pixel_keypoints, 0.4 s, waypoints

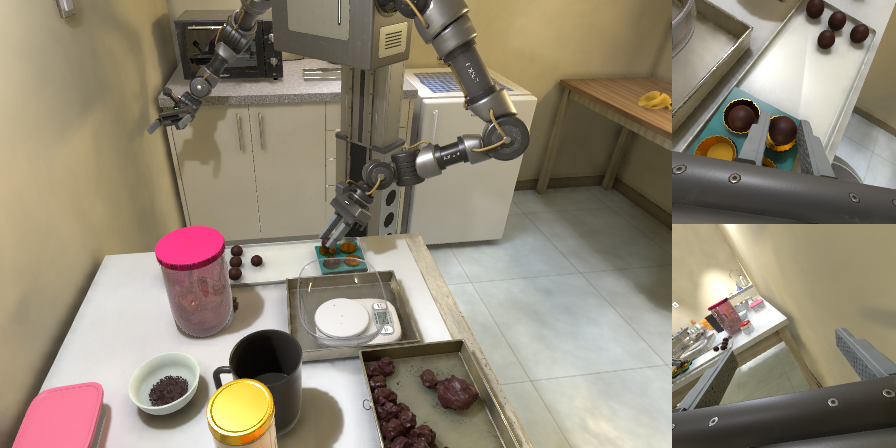R -582 -330 1524, -12 60 -79, -97 11 23, 110. L -21 40 1138, -60 79 14, -46 -49 74, 31. Base. Camera 711, 1 -84 -54

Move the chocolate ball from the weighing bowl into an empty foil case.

R344334500 L519473507488522504494534509 B500500500
